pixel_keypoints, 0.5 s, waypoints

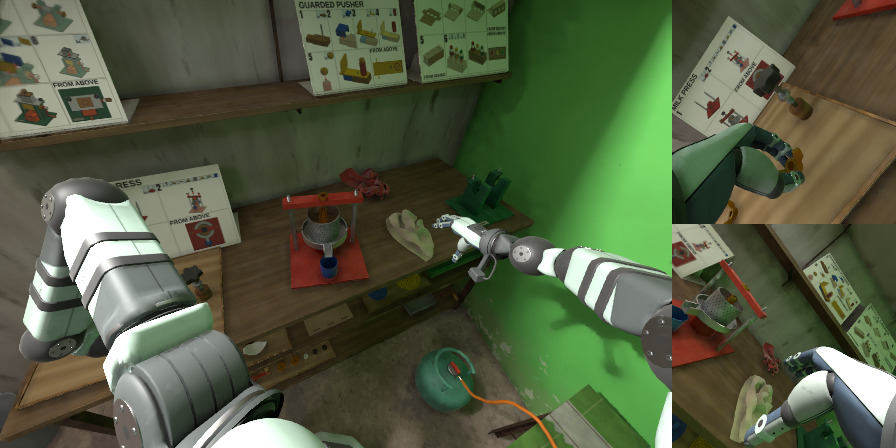R 282 45 625, -16 40 90, -34 -88 33, 81, tips 13 -10 103, 18 89 104, 3 90 105, -11 90 102. L -442 266 641, 0 72 69, 28 67 -69, 14, tips 13 -24 104, 20 -50 106, 6 -50 105, -8 -35 50. Base. Head 37 44. Camera 710, 0 -72 -69

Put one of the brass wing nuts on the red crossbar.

R640497501618552501599499501t500500500 L377529537391577540395568525t501493498i499504499m500503499r500500500 B500500500
